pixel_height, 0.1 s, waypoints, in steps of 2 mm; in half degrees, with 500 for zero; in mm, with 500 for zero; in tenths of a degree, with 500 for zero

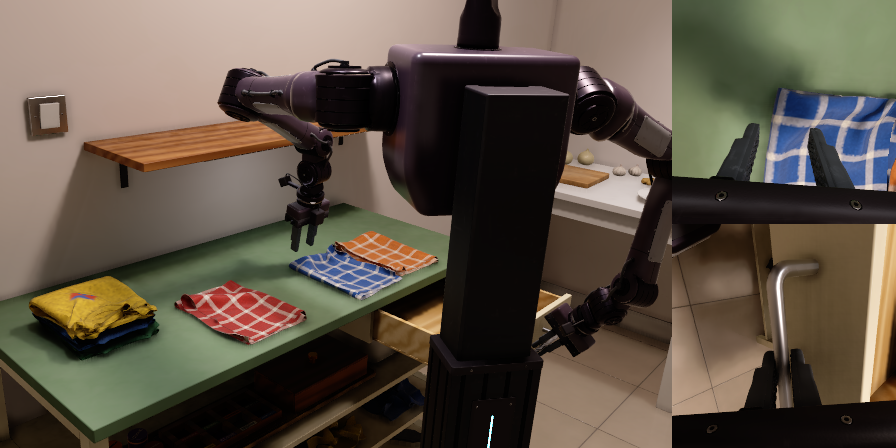R 524 797 1442, -48 76 44, -56 -65 51, 12. L -61 629 1640, -12 98 17, 68 -5 73, 44. Base. Camera 1492, 1 33 94, 100 -4 0

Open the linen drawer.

R550350347500500499496 L302242432499501501500 B500500500
